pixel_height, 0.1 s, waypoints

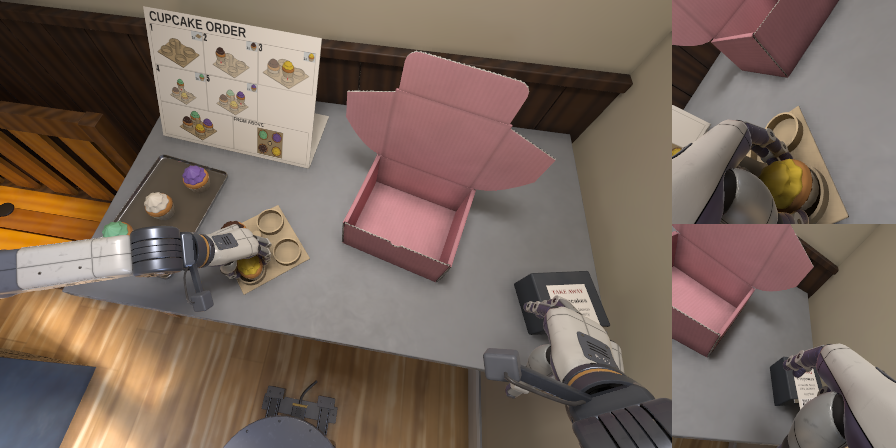R 259 473 53, 0 100 0, 49 0 87, 96, tips 15 -12 123, 23 106 124, 6 106 125, -10 40 66, -21 39 60. L -182 674 240, 0 100 -1, -81 0 -58, 47, tips 14 -16 125, 24 -78 125, 6 -78 125, -10 -43 55, -22 -42 51. Base. Camera 710, 0 89 45, 100 0 0

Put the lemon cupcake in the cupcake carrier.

R525347237t500500500i500500500m500500500r500500500l500500500 L247262052500500500523t500515500i500485500m500485500r500501504l501502502 B500500500
